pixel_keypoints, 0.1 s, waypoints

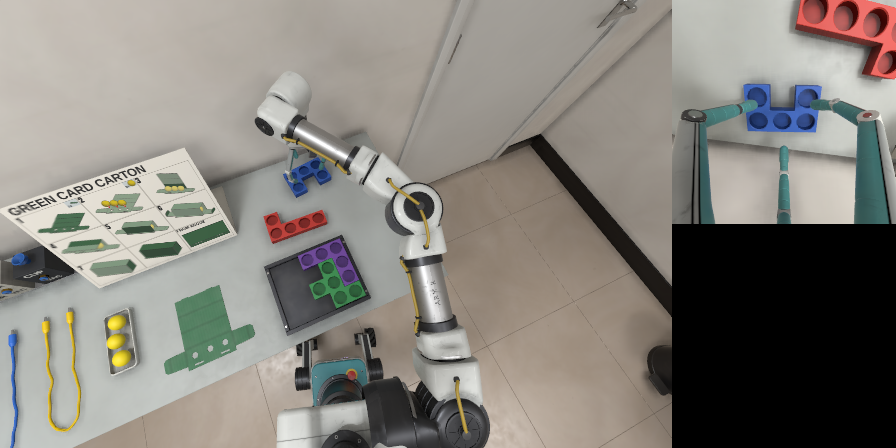R -102 -181 876, 0 36 93, -100 3 -2, 92, tips 0 -53 199, 45 26 199, -45 26 199. Base. Camera 1639, 0 -36 -93

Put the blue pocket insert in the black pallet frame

R463381511487415510449417510t500500500i501500500m499500500 B500499500
